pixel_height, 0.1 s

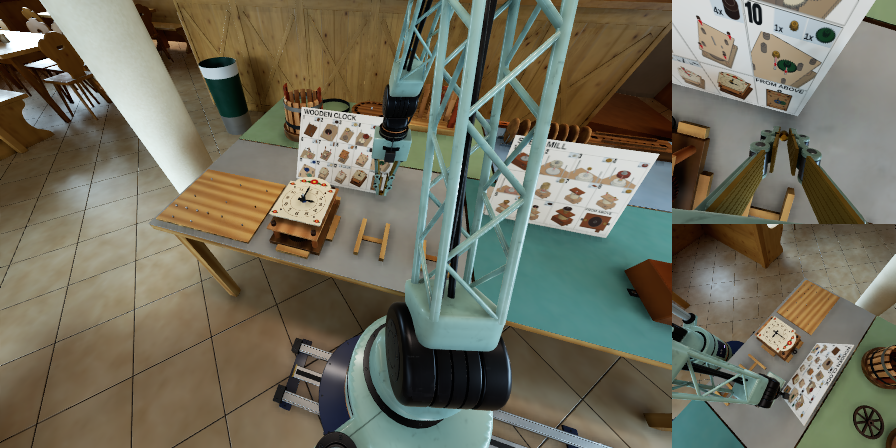R 186 613 691, 1 100 1, 99 -1 -16, 16. Base. Head -30 50. Camera 671, 0 77 64, 100 0 0

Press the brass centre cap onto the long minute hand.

R373184091499500500493 B500500500
